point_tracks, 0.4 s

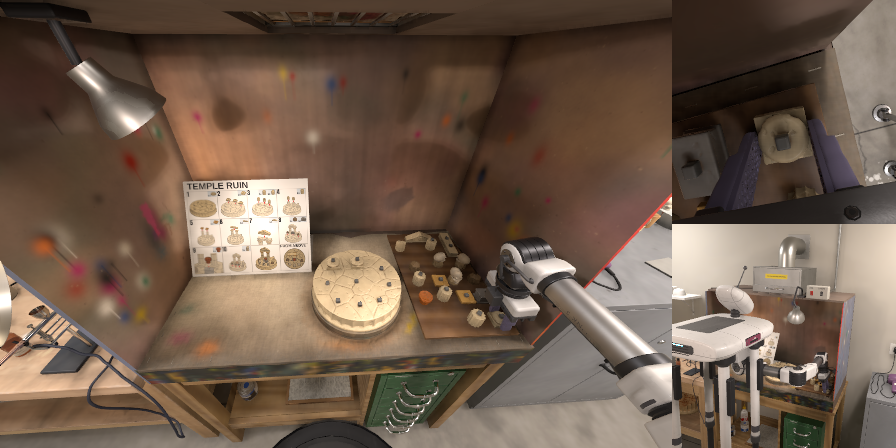R 421 238 575, 20 79 58, -1 59 -81, 40. Base. Head -2 36. Camera 1433, 0 -80 -59
0: (511.1, 286.7, 0.505)
1: (492.4, 305.6, 0.599)
2: (506.1, 327.2, 0.551)
base: (0.000, 0.000, 0.000)
head: (-0.039, 0.636)

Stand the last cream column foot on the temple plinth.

0: (513.2, 281.5, 0.497)
1: (495.0, 303.2, 0.586)
2: (506.6, 321.1, 0.546)
